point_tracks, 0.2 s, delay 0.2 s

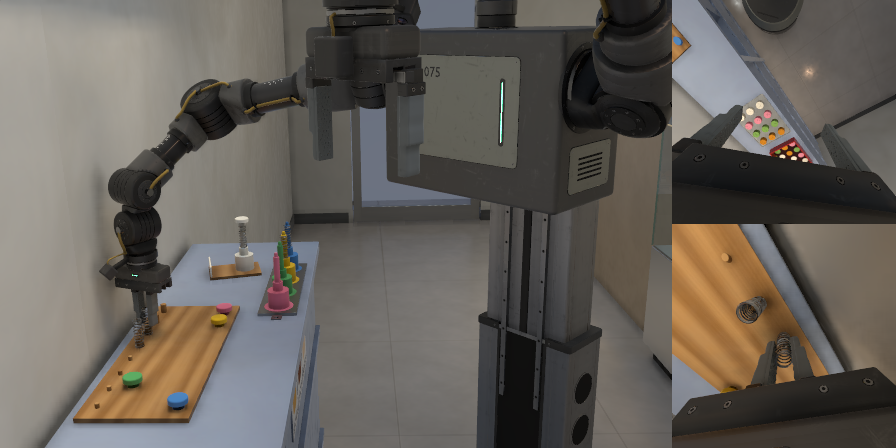R -403 202 1539, 2 96 28, -93 -9 37, 19. L 26 -67 702, 3 96 28, 66 19 -73, 110. Base. Camera 657, -3 -96 -28
0: (140.8, 264.6, 1.505)
1: (153.8, 319.0, 1.532)
2: (138.5, 316.5, 1.546)
10: (359.5, 26.1, 0.669)
11: (411.5, 162.4, 0.655)
12: (319.1, 146.3, 0.750)
base: (0.000, 0.000, 0.000)

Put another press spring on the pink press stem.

0: (152.3, 237.1, 1.503)
1: (164.1, 291.8, 1.531)
2: (151.0, 290.0, 1.543)
10: (359.6, 26.1, 0.669)
11: (411.6, 162.4, 0.655)
12: (319.1, 146.3, 0.749)
